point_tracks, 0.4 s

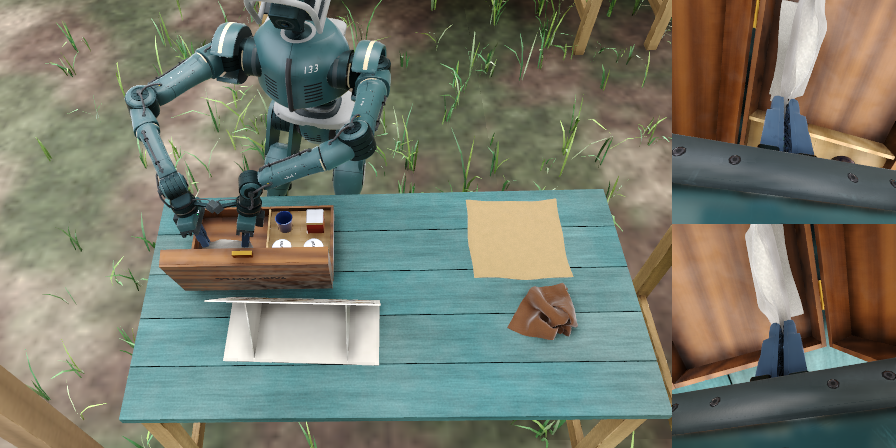R -373 50 1751, 26 72 65, -1 67 -74, 2. L -256 50 1745, -16 73 66, 2 -67 74, 4. Base. Camera 1558, -4 -58 -82
0: (186.6, 209.7, 1.674)
1: (204.6, 237.8, 1.759)
2: (203.3, 243.2, 1.743)
10: (247.3, 209.0, 1.665)
11: (245.1, 237.7, 1.754)
12: (244.0, 243.4, 1.736)
base: (0.000, 0.000, 0.000)

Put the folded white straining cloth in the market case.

0: (193.5, 201.3, 1.744)
1: (210.2, 229.5, 1.828)
2: (209.1, 234.1, 1.813)
10: (251.4, 200.7, 1.735)
11: (249.1, 228.7, 1.824)
12: (248.0, 234.6, 1.805)
